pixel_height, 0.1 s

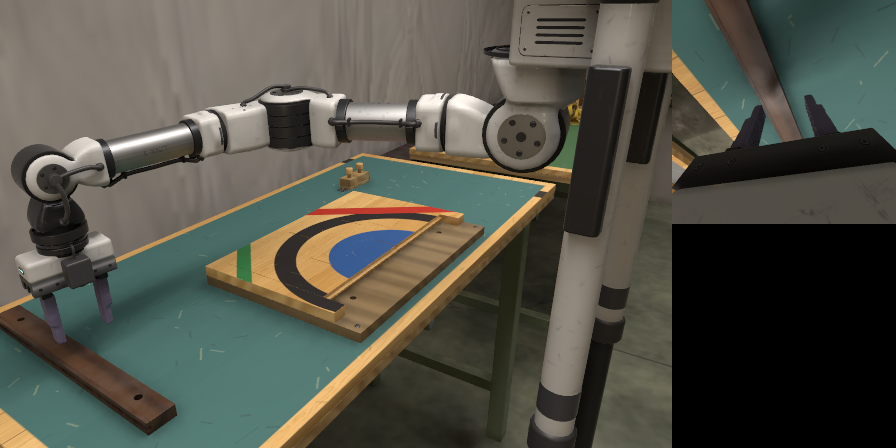R -373 422 665, 1 100 0, 70 0 71, 56. Base. Camera 488, -1 39 92, 100 3 0

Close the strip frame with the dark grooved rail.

R065327065501486501500
